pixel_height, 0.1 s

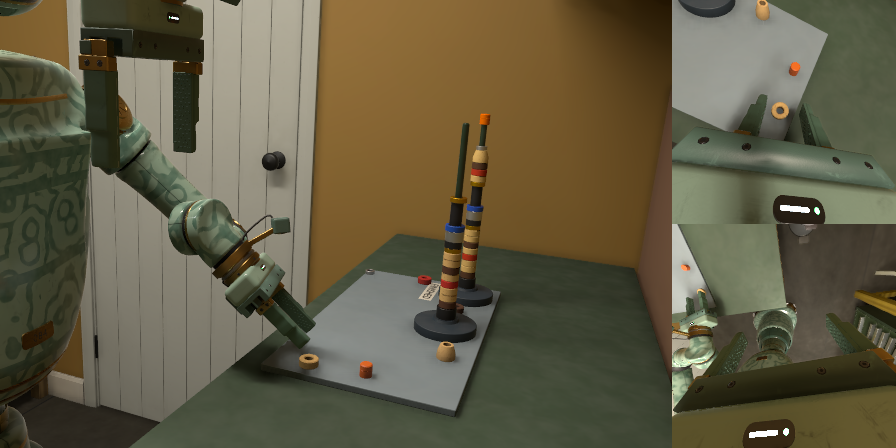R -159 68 534, 0 100 0, -28 0 -96, 110. L -28 361 826, 73 68 -9, -11 0 -99, 46. Base. Camera 428, 1 24 97, 100 -6 0

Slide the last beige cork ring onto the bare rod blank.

R148144360 L304334060 B500500500
